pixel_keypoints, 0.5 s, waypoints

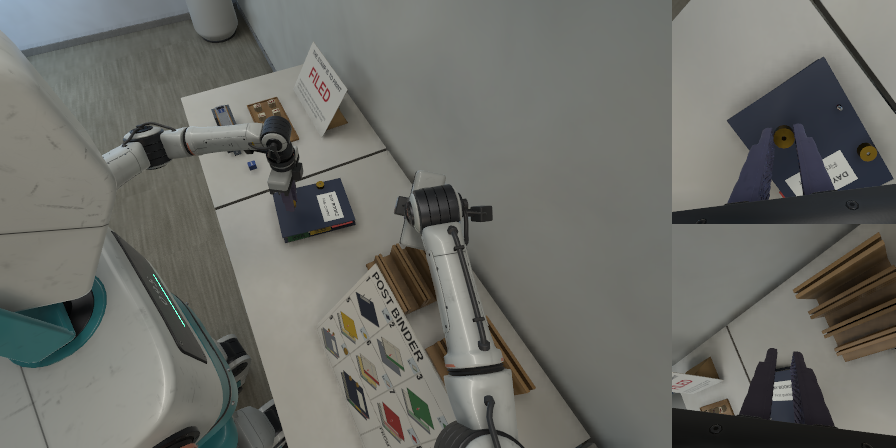R 162 -27 720, 10 -3 99, -21 98 5, 18. L -127 -61 961, 2 53 85, 16 -84 52, 24. Base. Camera 887, -1 -51 -86

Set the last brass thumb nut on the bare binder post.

R582479500 L453400556458437545458444558
